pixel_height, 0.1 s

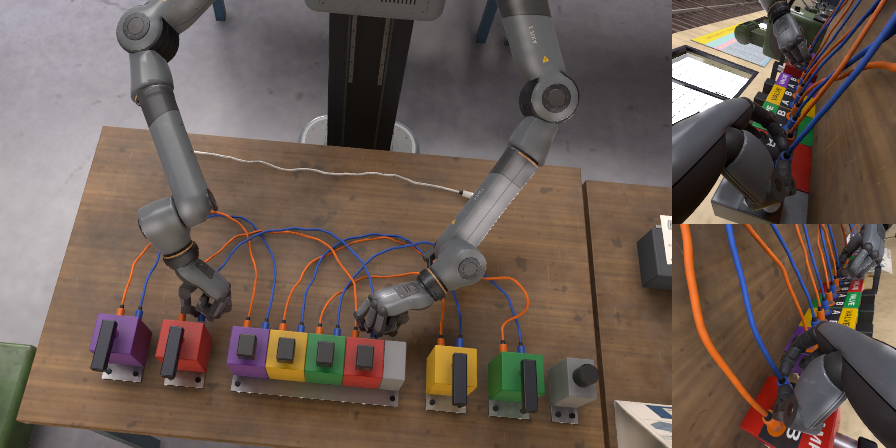R -231 1191 356, -25 74 -62, 97 17 -18, 2, tips 16 32 107, 25 56 109, 6 45 63, -14 44 56. L 98 1189 325, -34 71 -61, 88 47 6, 2, tips 17 -33 108, 25 -56 110, 6 -45 63, -14 -43 56. Base. Camera 1234, 2 90 43, 100 -2 0

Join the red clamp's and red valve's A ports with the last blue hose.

R202319044495498500498t502508498i499491494m500500500r500500500 L372336044495498501498t502491496i499510494m500500500r500500500 B500500500
